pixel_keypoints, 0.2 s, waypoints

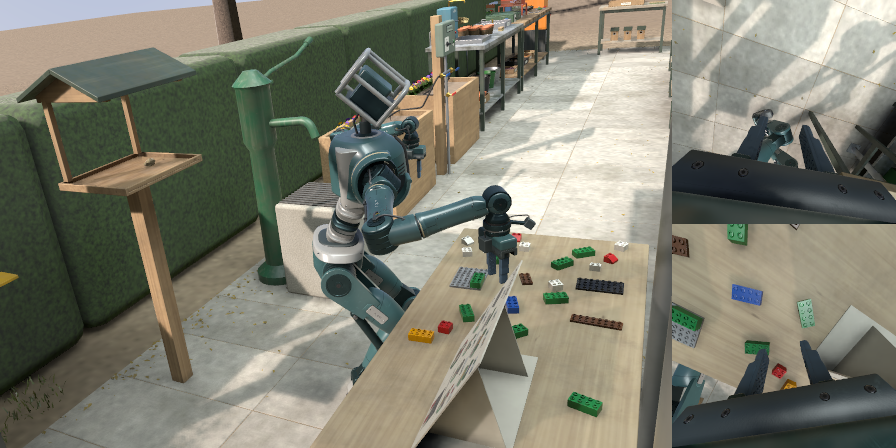R 422 131 1575, 11 92 38, 31 33 -89, 45. L 317 -205 2495, 9 92 37, 92 7 -39, 45. Base. Camera 917, -10 -92 -38

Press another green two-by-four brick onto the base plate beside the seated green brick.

R665527494 L574383500 B500500500
